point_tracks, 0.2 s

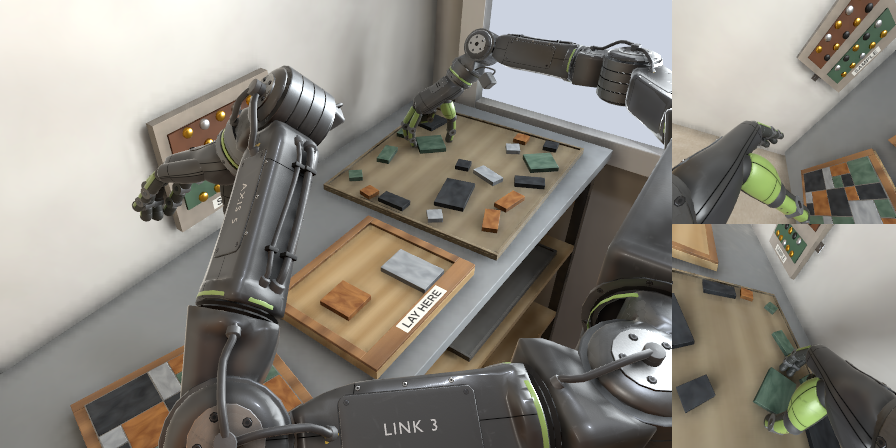R 211 -191 1293, 5 78 62, -100 9 -3, 65, tips 15 6 125, 24 86 125, 6 85 126, -10 40 66, -22 39 59. L -162 7 687, -24 84 48, 80 45 -40, 96, tips 15 12 123, 21 -106 124, 4 -106 125, -13 -107 122, -28 -104 102. Base. Camera 701, -5 -78 -63
0: (432.4, 87.6, 1.219)
1: (448.3, 136.0, 1.295)
2: (410.6, 139.1, 1.292)
3: (0.015, 0.006, 0.125)
4: (0.024, 0.086, 0.125)
5: (0.006, 0.085, 0.126)
6: (-0.010, 0.040, 0.066)
7: (-0.022, 0.039, 0.059)
10: (211.5, 136.6, 0.629)
11: (233.6, 252.3, 0.664)
12: (164.7, 207.5, 0.710)
13: (0.015, 0.012, 0.123)
14: (0.021, -0.106, 0.124)
15: (0.004, -0.106, 0.125)
16: (-0.013, -0.107, 0.122)
17: (-0.028, -0.104, 0.102)
base: (0.000, 0.000, 0.000)

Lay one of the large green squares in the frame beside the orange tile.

0: (432.0, 90.6, 1.224)
1: (446.4, 138.7, 1.299)
2: (411.7, 141.6, 1.296)
3: (0.015, 0.008, 0.125)
4: (0.024, 0.081, 0.125)
5: (0.006, 0.081, 0.126)
6: (-0.010, 0.040, 0.065)
7: (-0.021, 0.039, 0.059)
10: (211.6, 136.4, 0.629)
11: (233.7, 252.1, 0.664)
12: (164.8, 207.4, 0.710)
